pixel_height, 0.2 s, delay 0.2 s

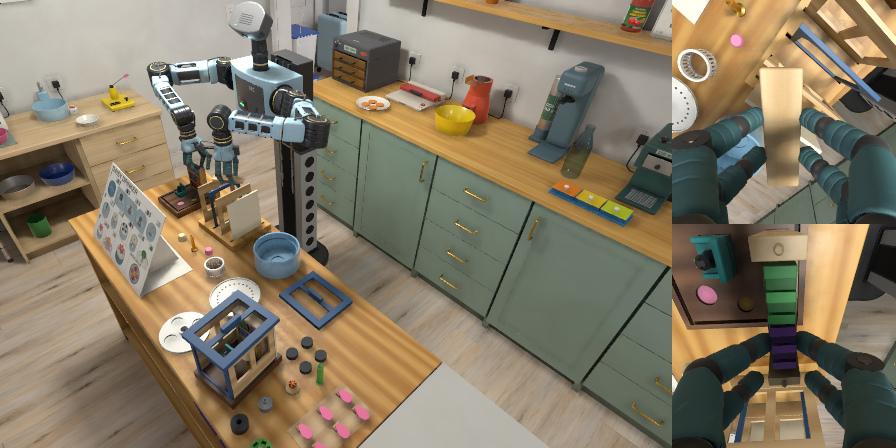R -526 942 1489, 17 97 -14, 71 -2 71, 13, tips 18 -15 131, 19 14 132, -19 25 131, -19 -25 131. L -345 822 1249, 0 100 0, 7 0 100, 25, tips 19 19 131, 19 -22 132, -19 -22 131, -19 19 132. Base. Camera 1100, 2 63 77, 100 -4 0

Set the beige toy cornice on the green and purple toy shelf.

R199168154507500507487t500509497i500486495m500500500r500500500 L228176278500500500485t500490497i500513496m500513496r500488496 B500500500
